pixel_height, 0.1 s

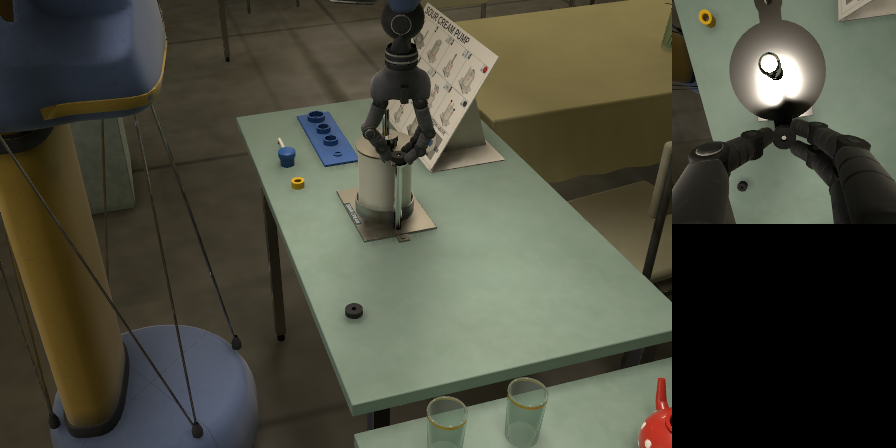R 102 691 1303, -1 100 1, 100 1 10, 20, tips 0 -24 177, 15 17 178, -15 19 178. Base. Camera 876, -2 55 84, 100 3 0

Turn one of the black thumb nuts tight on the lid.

R398150186499496499503t500498500i500502500m500502500 B500500500
